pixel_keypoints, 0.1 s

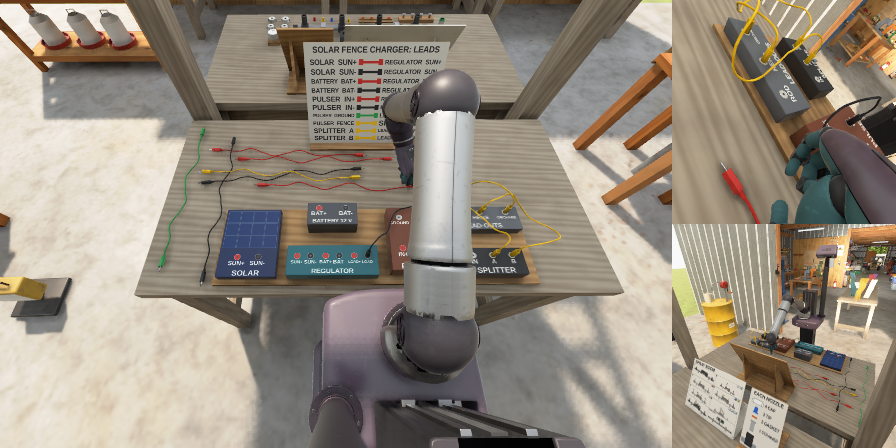R 237 -142 901, -1 48 88, 54 75 -40, 15, tips 17 26 107, 17 69 108, 6 43 74, -10 40 66, -21 39 60. Base. Head 0 62. Camera 1642, 0 -47 -88

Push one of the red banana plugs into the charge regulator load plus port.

R581399508569432506574440510t500500500i500500500m500500500r500500500l500500500
